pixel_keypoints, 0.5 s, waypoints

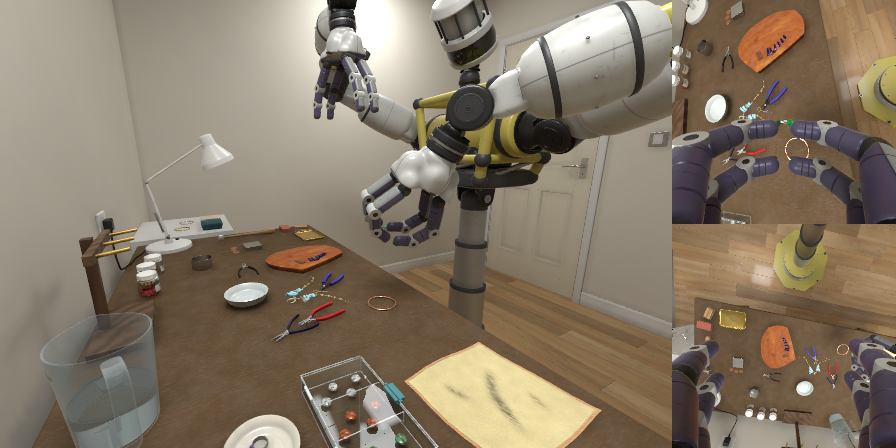R 26 -385 1043, 2 97 23, 60 17 -78, 202, tips 29 -117 235, 29 116 235, -29 116 235, -29 -116 235. L 123 30 774, -43 76 49, 89 26 37, 16, tips 29 21 210, 29 -21 210, -29 -19 209, -29 20 209. Camera 381, -2 -97 -24

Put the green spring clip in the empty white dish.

R506271499488334500529322500t500500500i500500500m500500500r500500500 L591451435561505453551500453t500499500i500502499m500500500r500500500
